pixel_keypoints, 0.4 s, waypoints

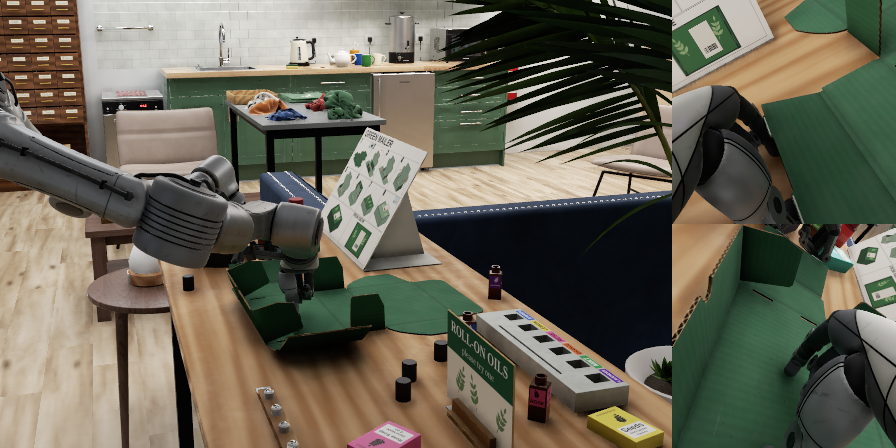R -81 173 1515, 2 96 28, -6 -27 96, 48, tips 12 4 129, 16 91 132, 7 47 80, -11 44 71. L -174 104 1793, -6 100 5, -94 -4 -33, 28, tips 15 -20 122, 17 -81 123, 7 -47 80, -11 -43 71. Base. Camera 571, -1 -97 -26

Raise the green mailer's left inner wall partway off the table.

R454561503455661503455642500t500503501i499501502m500500501r500500499 L431495489417575481436577476t500500500i500500500m500500500r500500501 B500500500
